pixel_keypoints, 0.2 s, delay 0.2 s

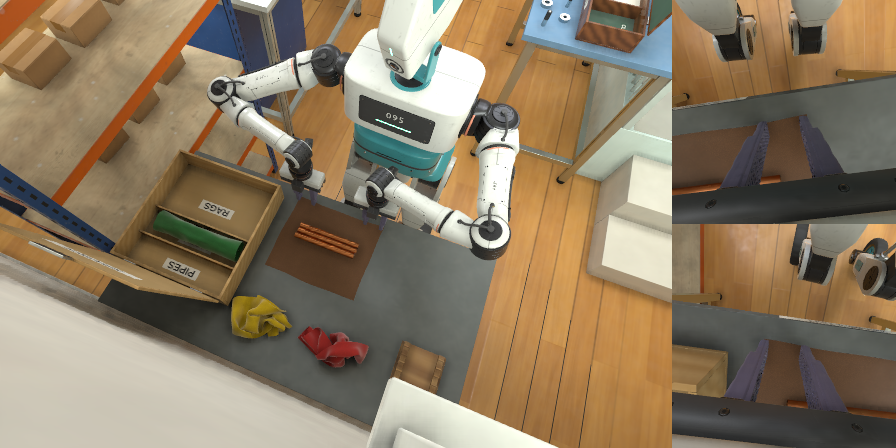R -96 -85 1307, 2 40 92, 92 34 -17, 42. L 121 -4 1266, 2 41 91, 92 34 -17, 42. Base. Camera 1983, -2 -41 -91

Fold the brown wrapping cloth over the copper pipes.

R467436508462458507479467507 L539474508546504507528494507 B500500500
